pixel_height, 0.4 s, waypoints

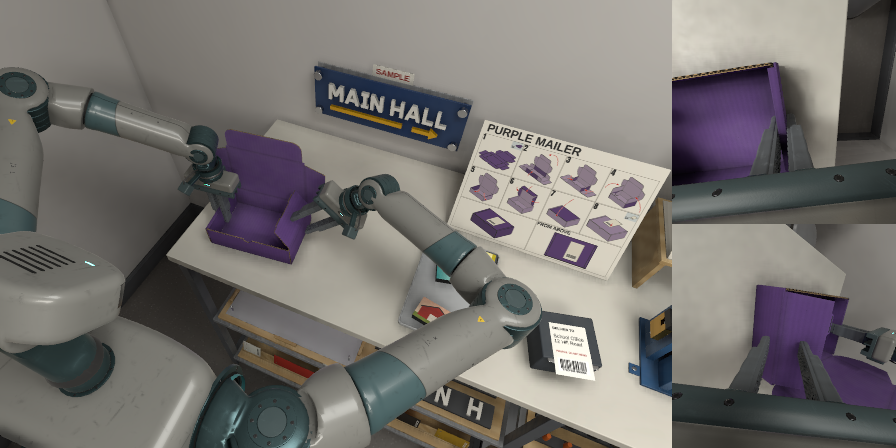R -78 836 646, -68 70 22, -67 -71 21, 42. L -304 901 718, 0 100 0, -95 0 30, 9. Base. Camera 924, 1 79 61, 100 -1 0

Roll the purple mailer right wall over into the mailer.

R298223078494500483499 L224215023500500500498
